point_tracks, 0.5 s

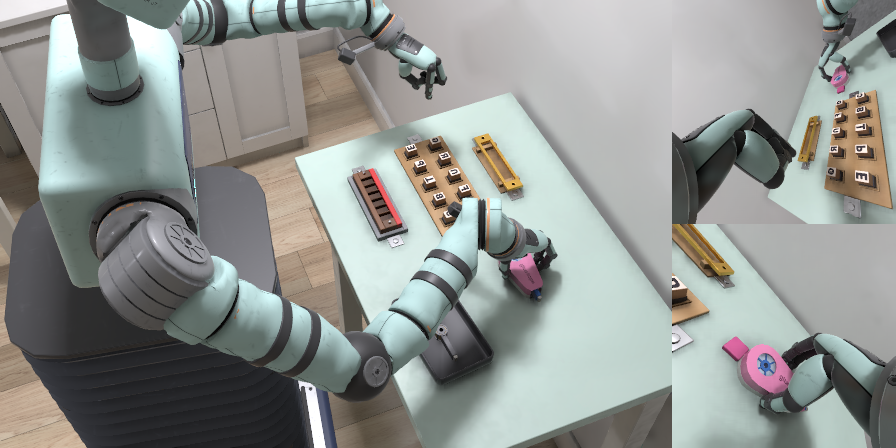R 307 71 1379, 7 62 78, 93 -32 17, 41, tips 12 8 104, 18 63 106, 3 61 105. L 163 -228 1480, 29 68 68, -85 -14 51, 0, tips 18 -37 67, 15 -39 104, 6 -36 63. Base. Camera 1959, -6 -62 -78
0: (531.4, 220.3, 1.286)
1: (506.1, 272.4, 1.374)
2: (539.7, 260.2, 1.384)
3: (0.012, 0.008, 0.104)
4: (0.018, 0.063, 0.106)
5: (0.003, 0.061, 0.105)
10: (412.2, 36.1, 1.399)
11: (422.8, 92.3, 1.485)
12: (433.2, 93.0, 1.475)
13: (0.018, -0.037, 0.067)
14: (0.015, -0.039, 0.104)
15: (0.006, -0.036, 0.063)
base: (0.000, 0.000, 0.000)

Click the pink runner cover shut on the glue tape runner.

0: (531.1, 219.7, 1.284)
1: (499.6, 274.2, 1.370)
2: (545.2, 257.6, 1.385)
3: (0.012, -0.002, 0.104)
4: (0.018, 0.078, 0.105)
5: (0.003, 0.078, 0.105)
10: (411.6, 35.7, 1.398)
11: (422.4, 91.9, 1.484)
12: (432.7, 92.6, 1.474)
14: (0.014, -0.040, 0.105)
